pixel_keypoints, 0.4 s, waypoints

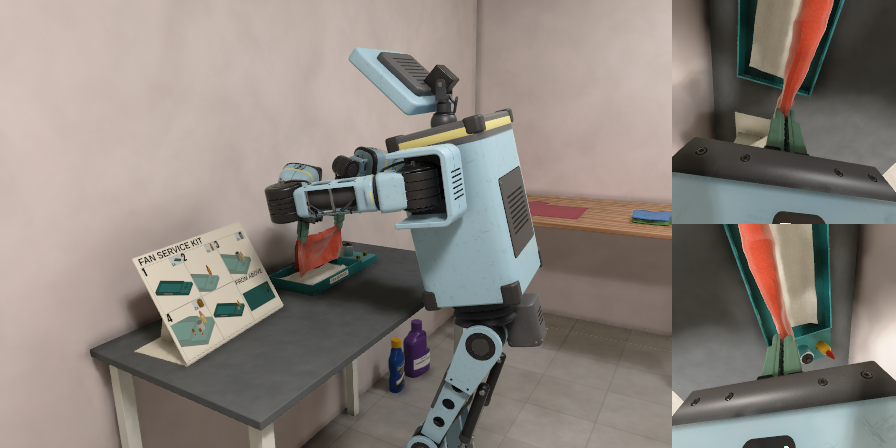R 8 3 1877, -12 93 36, -82 -29 49, 3. L -109 49 1715, -12 94 33, 81 29 -51, 3. Base. Camera 635, -4 -97 -24

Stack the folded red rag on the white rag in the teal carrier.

R494456543489502548482495548 L459474546453523551446516552 B500500500
